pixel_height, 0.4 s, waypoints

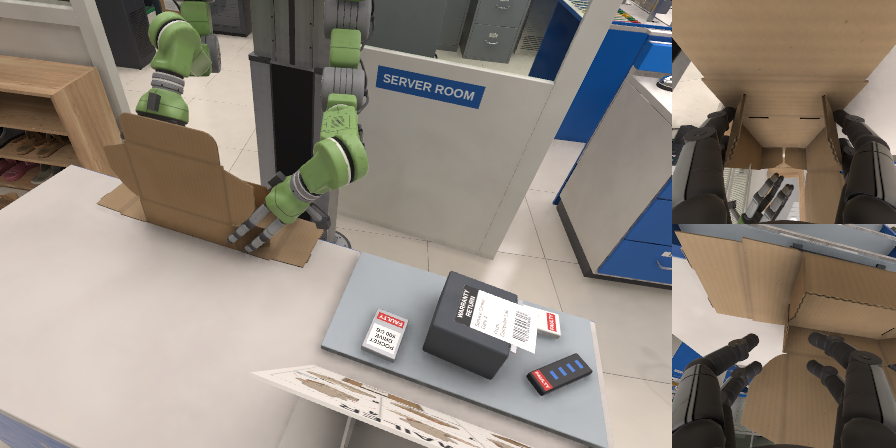R -340 475 661, -16 79 -59, 98 9 -15, 55, tips 19 -35 146, 18 35 147, -18 35 147, -18 -35 146. L -124 544 584, -61 76 22, -34 0 -94, 110, tips 18 63 148, 18 -63 150, -18 -72 147, -18 73 147. Base. Camera 573, 4 68 73, 100 -6 0

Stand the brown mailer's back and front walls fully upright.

R143158093528447521501t500500500i500501500m500501500r500499500 L258220027500500500484t500493501i500510502m500520506r500480505 B500500500
